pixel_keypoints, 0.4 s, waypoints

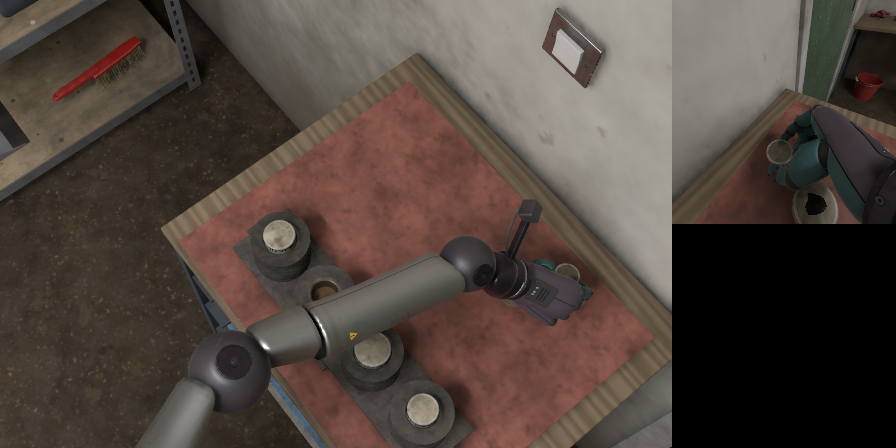R 349 81 1362, 37 -11 92, 79 56 -25, 23, tips 15 19 124, 15 72 126, 7 43 74, -10 40 66, -22 39 60. Camera 1329, -1 -39 -92

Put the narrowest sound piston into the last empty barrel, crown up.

R718598494721569493736583496t501519496i502481495m500500496r500500495l502501495
